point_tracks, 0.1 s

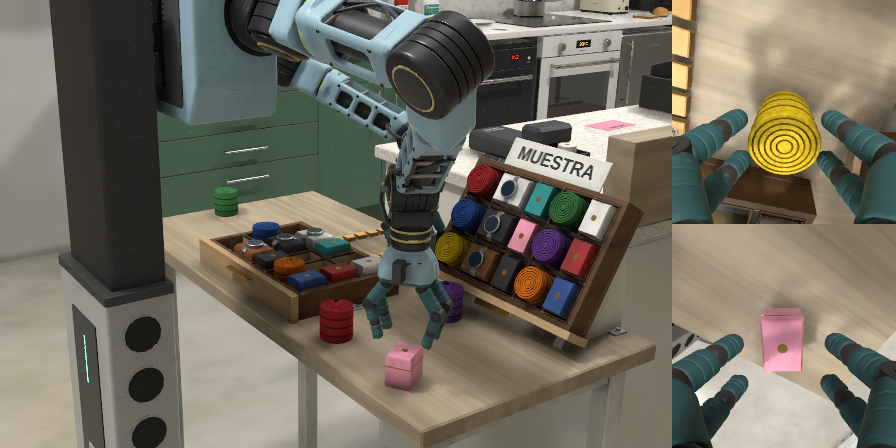R 105 157 1349, -1 95 31, 91 14 -39, 60, tips 19 -38 131, 19 38 131, -19 38 131, -19 -38 131. L 150 48 1768, -1 95 32, 76 21 -61, 54, tips 18 36 131, 19 -35 131, -19 -35 131, -19 35 131. Base. Camera 662, 1 -95 -32
0: (408.8, 253.0, 1.311)
1: (380.5, 324.0, 1.364)
2: (431.2, 334.2, 1.333)
3: (0.019, -0.038, 0.131)
4: (0.019, 0.038, 0.131)
5: (-0.019, 0.038, 0.131)
6: (-0.019, -0.038, 0.131)
10: (414.9, 188.4, 1.730)
11: (428.3, 252.3, 1.745)
12: (397.1, 243.5, 1.790)
13: (0.018, 0.036, 0.131)
14: (0.019, -0.035, 0.131)
15: (-0.019, -0.035, 0.131)
16: (-0.019, 0.035, 0.131)
base: (0.000, 0.000, 0.000)

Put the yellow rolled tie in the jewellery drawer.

0: (408.8, 253.0, 1.311)
1: (380.5, 324.0, 1.364)
2: (431.4, 334.2, 1.333)
3: (0.019, -0.037, 0.131)
6: (-0.019, -0.037, 0.131)
10: (414.8, 188.4, 1.730)
11: (426.1, 251.6, 1.748)
12: (399.2, 244.1, 1.787)
13: (0.018, 0.031, 0.131)
14: (0.019, -0.030, 0.131)
15: (-0.019, -0.030, 0.131)
16: (-0.019, 0.030, 0.131)
